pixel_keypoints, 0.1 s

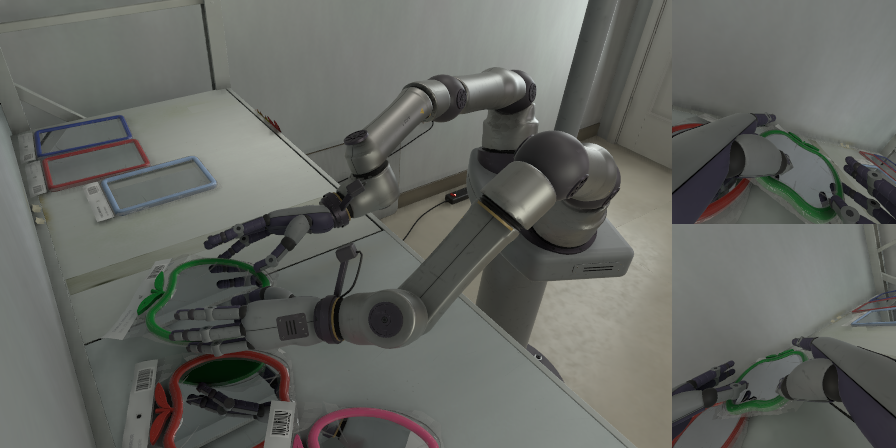R -114 79 891, -34 87 -37, -94 -30 15, 77, tips 21 66 127, 33 153 113, 6 166 115, -20 142 123. L -139 119 831, -51 -7 85, 84 -23 49, 77, tips 21 -66 127, 33 -153 112, 5 -165 115, -21 -145 120. Camera 666, 0 -80 -60

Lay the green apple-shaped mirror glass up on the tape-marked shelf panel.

R456476495460585493402556491t500499501i500500500m500500500r501490506 L440635503438594504377622503t499502502i500500500m500500500r502512507
